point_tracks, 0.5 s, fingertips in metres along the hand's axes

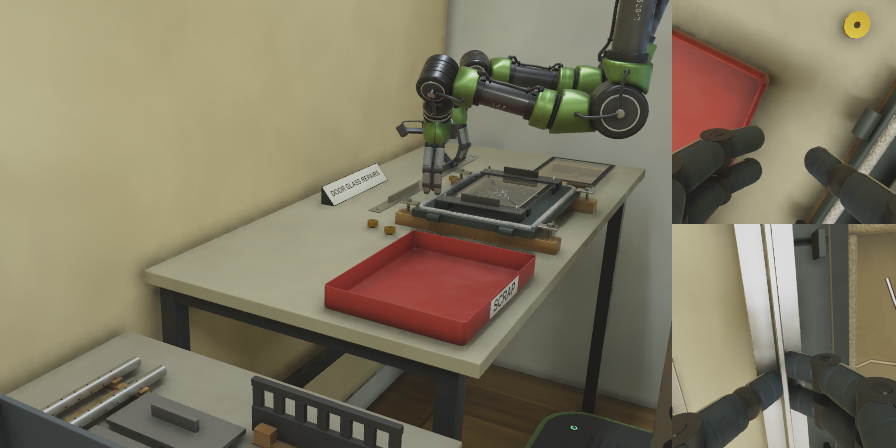R 290 -159 1921, 8 96 26, 85 7 -52, 0, tips 0 -8 144, 12 7 146, -12 7 146. L 207 -83 1628, -4 98 22, 21 -21 96, 25, tips 0 22 145, 12 -21 146, -12 -21 147. Base. Camera 578, 2 -95 -32
0: (448.2, 111.8, 1.889)
1: (446.7, 159.5, 1.926)
2: (454.1, 159.7, 1.915)
3 thumb: (0.000, -0.008, 0.144)
4 index: (0.012, 0.007, 0.146)
5 middle: (-0.012, 0.007, 0.146)
10: (436.0, 127.6, 1.602)
11: (433.1, 182.5, 1.649)
12: (431.3, 185.8, 1.606)
13 thumb: (0.000, 0.022, 0.145)
14 index: (0.012, -0.021, 0.146)
15 middle: (-0.012, -0.021, 0.147)
base: (0.000, 0.000, 0.000)

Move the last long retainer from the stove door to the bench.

0: (418.2, 131.5, 1.956)
1: (417.0, 177.2, 1.993)
2: (424.1, 177.5, 1.982)
3 thumb: (0.000, 0.020, 0.125)
4 index: (0.012, -0.021, 0.129)
5 middle: (-0.012, -0.020, 0.130)
10: (436.1, 127.6, 1.602)
11: (433.1, 182.4, 1.650)
12: (431.3, 185.8, 1.606)
